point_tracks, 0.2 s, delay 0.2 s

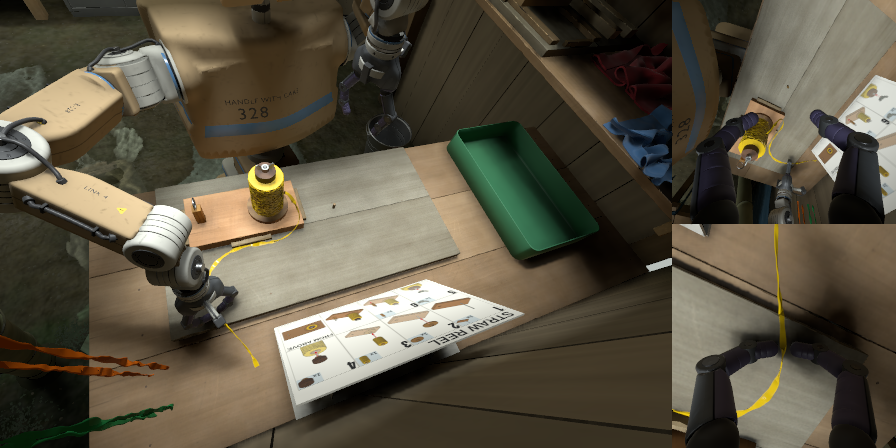R -272 204 686, -5 57 82, -74 53 -41, 12, tips 0 -14 130, 0 14 130. L 52 -216 622, -16 47 87, 75 63 -20, 60, tips 0 39 146, 0 -38 147. Base. Camera 1558, 16 -46 -87
0: (197.8, 292.6, 0.588)
1: (221.2, 308.6, 0.693)
2: (208.4, 317.7, 0.680)
3: (0.000, -0.014, 0.130)
4: (0.000, 0.014, 0.130)
10: (376.6, 63.9, 0.518)
11: (375.6, 129.0, 0.614)
12: (345.7, 107.1, 0.631)
13: (0.000, 0.039, 0.146)
14: (0.000, -0.038, 0.147)
base: (0.000, 0.000, 0.000)

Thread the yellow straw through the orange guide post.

0: (197.9, 292.7, 0.589)
1: (219.1, 310.2, 0.691)
2: (210.7, 316.2, 0.683)
3: (0.000, -0.008, 0.130)
4: (0.000, 0.009, 0.130)
10: (376.4, 63.9, 0.518)
11: (375.4, 129.0, 0.614)
12: (345.5, 107.0, 0.630)
14: (0.000, -0.039, 0.146)
